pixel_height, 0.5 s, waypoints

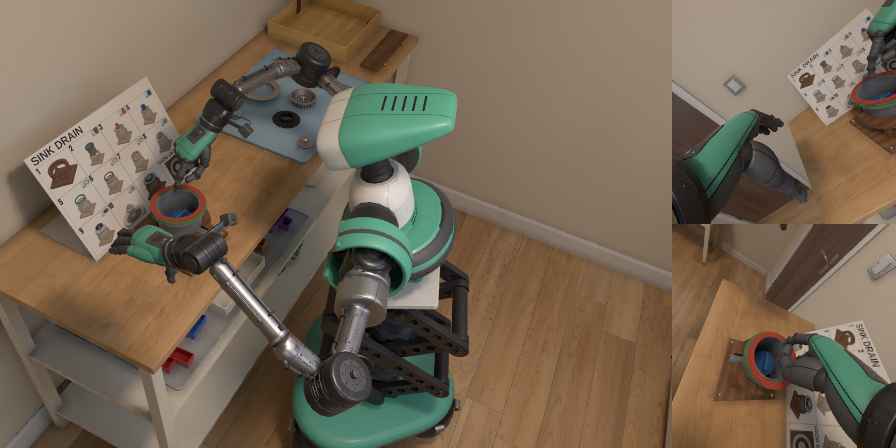R -243 1034 1117, -2 100 4, -76 1 -66, 0, tips 33 80 94, 29 111 121, 5 39 66, -9 36 62, -22 37 57. L -282 965 791, -29 94 18, 81 34 -48, 96, tips 15 12 123, 21 -106 124, 4 -106 125, -13 -107 122, -28 -104 102. Base. Camera 1235, 7 72 69, 100 -10 0

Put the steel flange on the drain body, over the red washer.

R185163173504501488500t500498501i500500500m500501498r500502497l500501497 L148259270 B500500500
